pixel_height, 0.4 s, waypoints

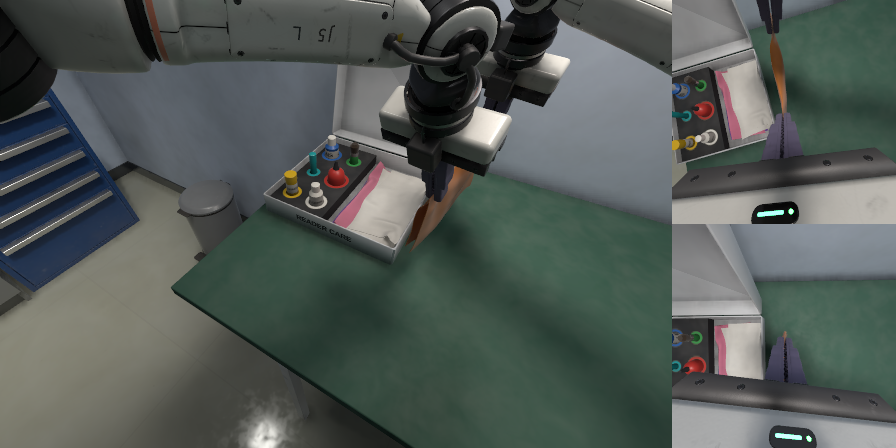R 280 293 506, 15 95 26, 77 5 -63, 2. L 155 292 354, 28 90 33, 78 -1 -63, 2. Base. Head -5 46. Camera 482, 0 72 69, 100 0 0

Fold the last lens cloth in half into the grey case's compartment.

R465133179502486501501 L431186180500486500501 B500500500 E501500
